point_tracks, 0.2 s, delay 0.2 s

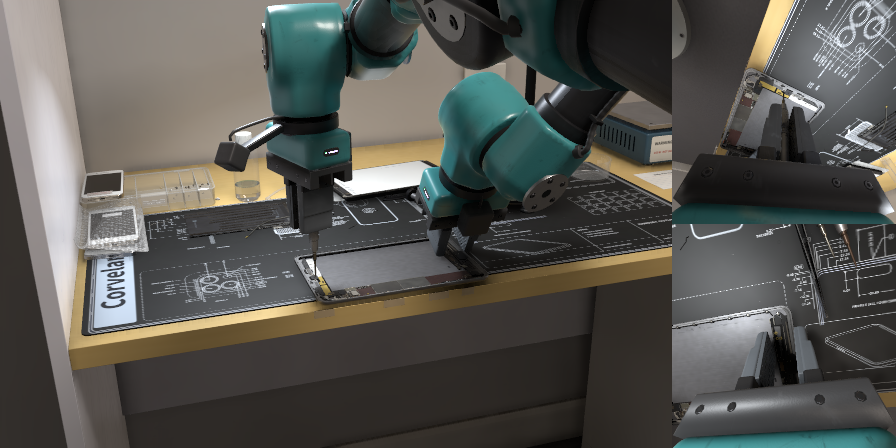R 141 16 962, -9 66 75, 96 -13 24, 24. L -28 -7 869, 4 93 37, -55 -29 79, 10. Camera 393, -4 -93 -37
0: (471.4, 166.7, 0.872)
1: (432.6, 238.3, 0.957)
2: (466.2, 233.4, 0.967)
10: (304.4, 110.4, 0.824)
11: (302.9, 212.7, 0.880)
12: (316.9, 220.4, 0.857)

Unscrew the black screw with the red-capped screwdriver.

0: (471.3, 166.7, 0.872)
1: (441.8, 237.0, 0.960)
2: (457.2, 234.7, 0.965)
10: (305.1, 110.0, 0.826)
11: (312.7, 212.7, 0.879)
12: (307.3, 219.1, 0.861)
